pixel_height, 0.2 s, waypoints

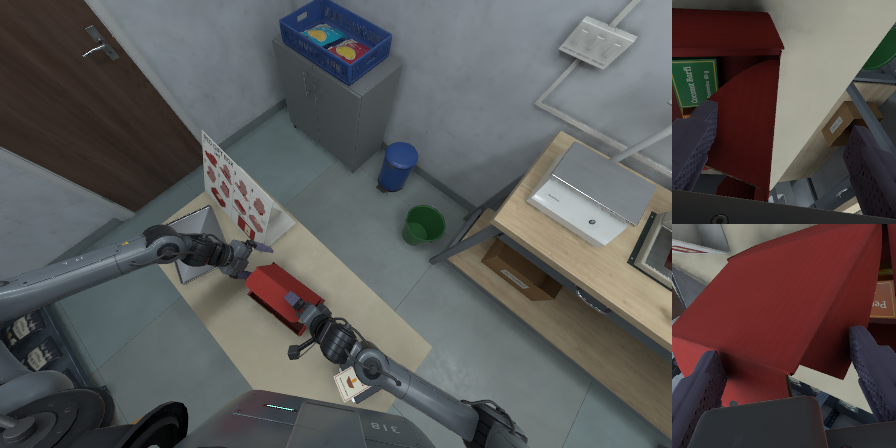R -111 731 12, -56 73 38, 50 67 -55, 94. L -253 746 152, 52 85 2, 53 -34 78, 94. Base. Head 9 69. Camera 915, 0 93 36, 100 0 0

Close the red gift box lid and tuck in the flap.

R294314164500500500500 L258266151500500500499 B500500500 E500500
